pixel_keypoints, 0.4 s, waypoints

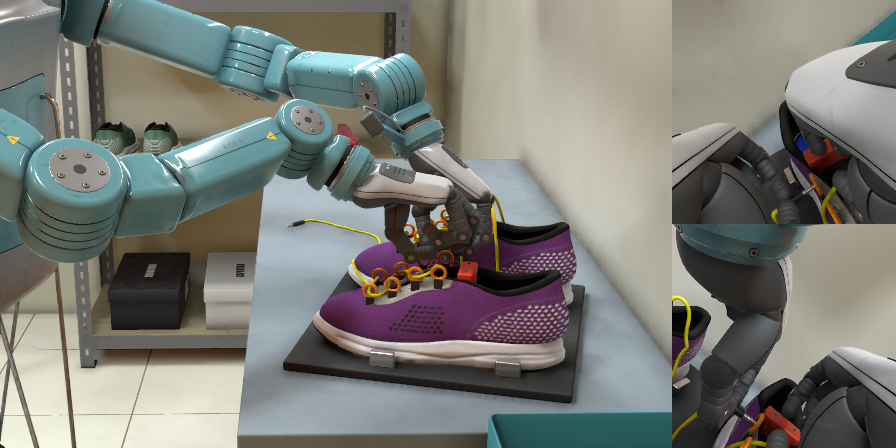R 127 40 1284, 38 87 31, 91 -29 -30, 7, tips 18 31 106, 18 63 107, 6 44 74. L 137 42 1334, -14 99 5, -97 -14 19, 0, tips 18 -37 106, 20 -52 108, 7 -45 63. Base. Camera 555, 1 -95 -31

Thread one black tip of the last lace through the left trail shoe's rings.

R572422506600562505619555506t500500500i500500500m499499499 L625404489603553489619557489t502489495i502510493m500500501
